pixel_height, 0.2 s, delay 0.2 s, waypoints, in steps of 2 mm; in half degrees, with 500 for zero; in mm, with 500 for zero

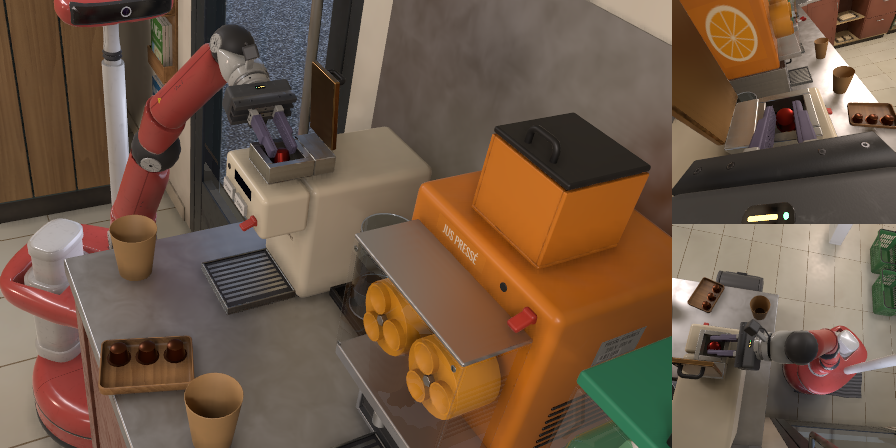R -13 619 1022, 45 36 -81, -87 0 -49, 25. Camera 1796, 7 60 80, 99 -12 0

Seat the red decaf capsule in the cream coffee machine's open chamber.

R281145589500500500506
